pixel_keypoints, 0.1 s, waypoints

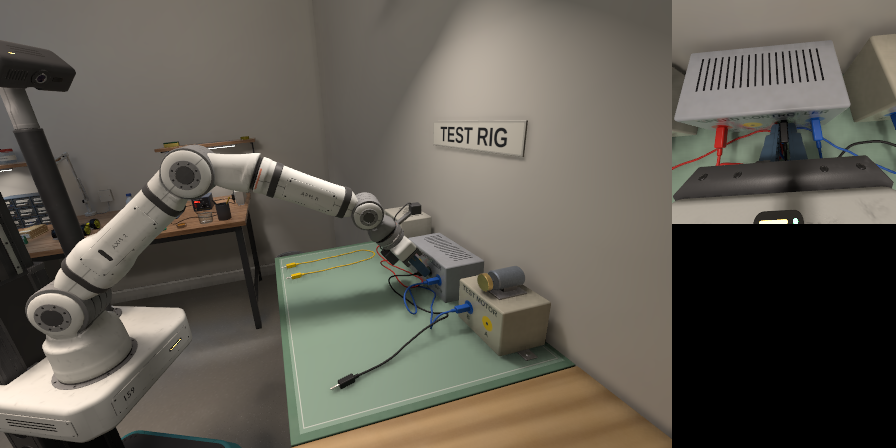R 218 114 781, 67 64 37, 22 30 -93, 11. Camera 442, -9 -94 -33

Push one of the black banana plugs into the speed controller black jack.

R556522500580560510590572490
